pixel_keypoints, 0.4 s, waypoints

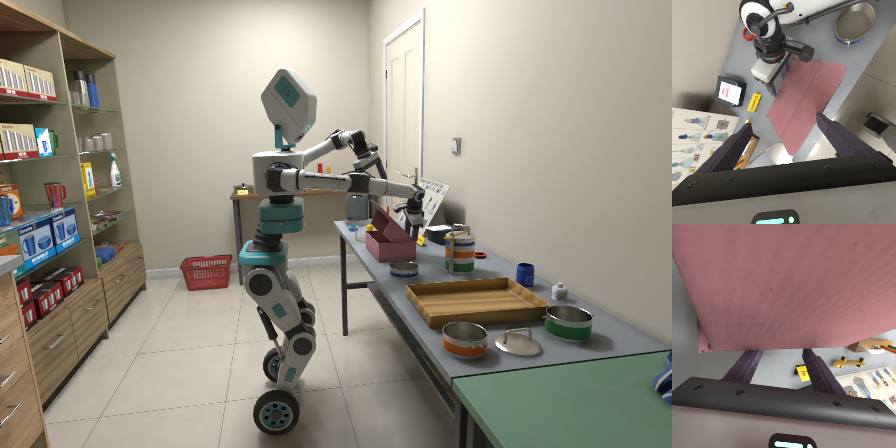R 340 73 1890, 2 79 61, -20 -60 78, 70. L 192 -150 1861, 39 88 26, -65 47 -60, 118. Base. Camera 558, -3 -98 -22

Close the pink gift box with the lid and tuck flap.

R575491500 L529422502531468503548448502
